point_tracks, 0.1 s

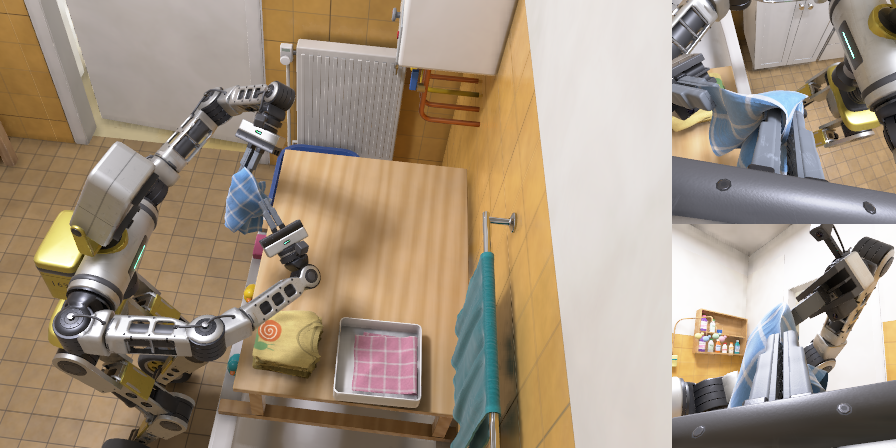R -176 -48 1672, -48 -87 -9, 86 -49 18, 2. L -227 -126 1681, -43 90 8, -85 -43 30, 7. Base. Camera 2484, 4 -62 -78
0: (287.3, 245.7, 1.682)
1: (259.8, 205.5, 1.670)
2: (267.7, 201.2, 1.674)
10: (263.8, 128.1, 1.671)
11: (239.1, 170.0, 1.685)
12: (248.1, 174.5, 1.677)
base: (0.000, 0.000, 0.000)

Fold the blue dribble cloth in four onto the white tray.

0: (287.1, 241.9, 1.670)
1: (259.8, 201.1, 1.658)
2: (267.0, 197.2, 1.662)
10: (263.5, 123.6, 1.659)
11: (238.9, 166.0, 1.672)
12: (247.3, 170.2, 1.665)
